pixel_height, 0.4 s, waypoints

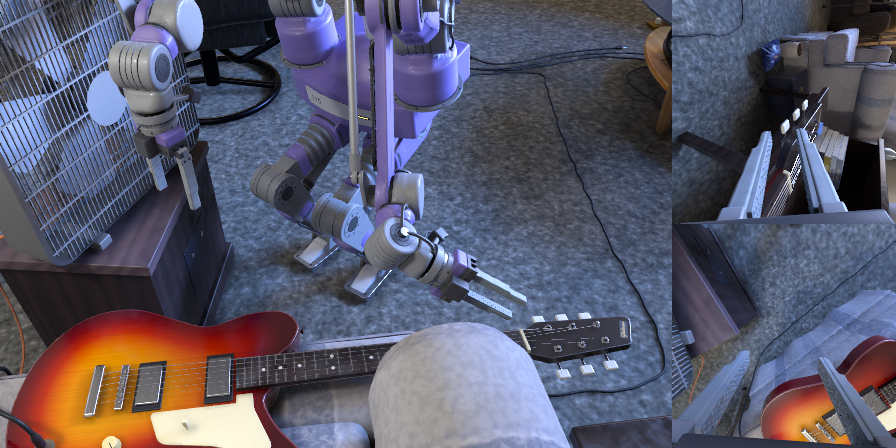R -302 627 791, 0 100 0, 78 0 -63, 80. L 268 776 639, 86 48 -17, 50 -87 5, 28. Camera 828, -3 67 74, 100 4 0

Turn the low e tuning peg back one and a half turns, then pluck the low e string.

R176191200 L534317030500500500500
